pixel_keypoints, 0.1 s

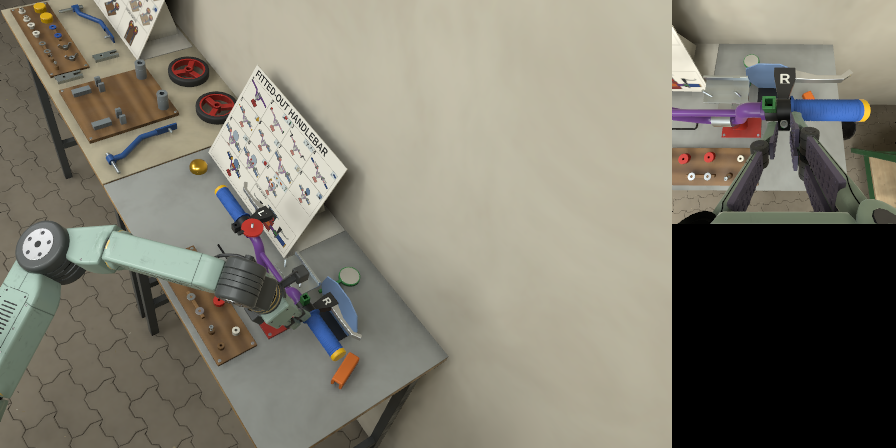R -82 177 1178, 29 34 89, 56 69 -45, 15. Base. Camera 1263, 14 -61 -78

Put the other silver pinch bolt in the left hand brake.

R430614495447619498459647494 B500500500
